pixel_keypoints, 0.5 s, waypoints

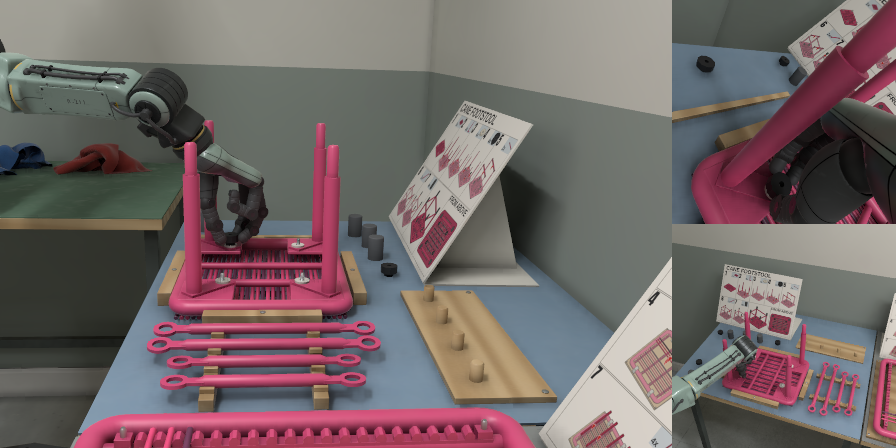R -181 14 1118, -3 96 26, 82 -12 55, 20, tips 13 36 148, 31 75 150, 7 76 150, -13 50 69. Base. Camera 372, 3 -96 -27

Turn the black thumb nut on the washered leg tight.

R394407499388516489400506509t500496499i500505500m500504500r500500500 B500500500
